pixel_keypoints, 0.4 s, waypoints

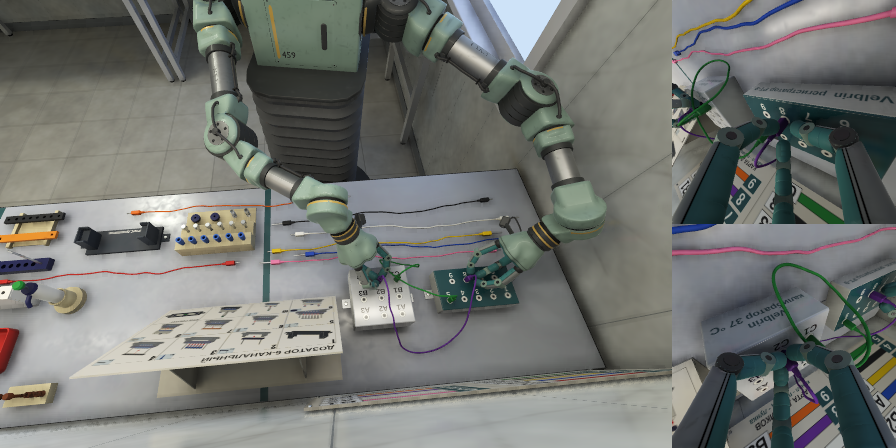R 97 129 711, 48 70 52, 64 12 -76, 6, tips 0 -5 139, 13 4 144, -13 3 143. L 344 124 725, -58 59 56, 70 2 71, 18, tips 0 17 146, 15 -6 146, -15 -9 147. Base. Camera 777, 0 -45 -89

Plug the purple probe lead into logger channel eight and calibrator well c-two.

R512519475531568482541573473t500497500i501501500m498501500 L685535500643574507636577493t500507500i505494500m494497500 B500500500
